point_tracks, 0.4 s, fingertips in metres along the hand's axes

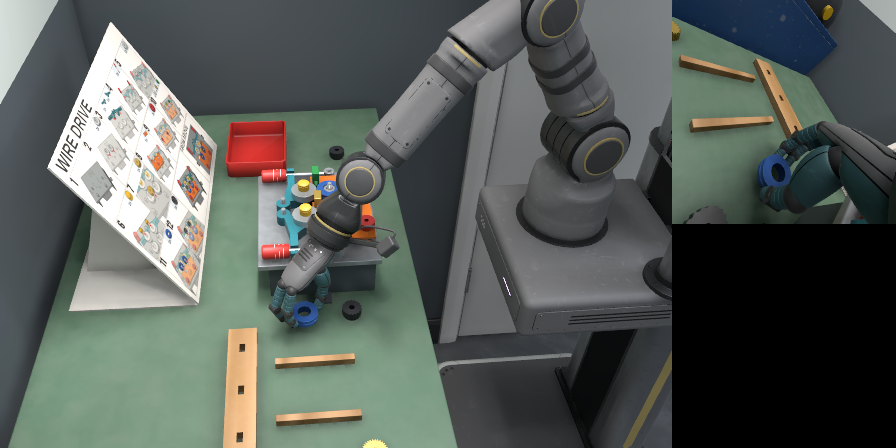R -46 126 978, 0 76 66, -82 37 -43, 33, tips 13 17 104, 21 62 105, 5 62 105. Base. Camera 1583, 0 -76 -66
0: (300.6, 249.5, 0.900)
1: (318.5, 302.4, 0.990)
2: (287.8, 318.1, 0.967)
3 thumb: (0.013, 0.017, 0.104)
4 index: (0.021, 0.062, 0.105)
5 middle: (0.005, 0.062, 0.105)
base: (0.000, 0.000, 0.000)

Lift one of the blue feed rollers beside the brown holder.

0: (302.0, 257.5, 0.910)
1: (315.1, 311.4, 0.997)
2: (293.2, 322.6, 0.980)
3 thumb: (0.015, 0.036, 0.100)
4 index: (0.019, 0.051, 0.103)
5 middle: (0.005, 0.052, 0.102)
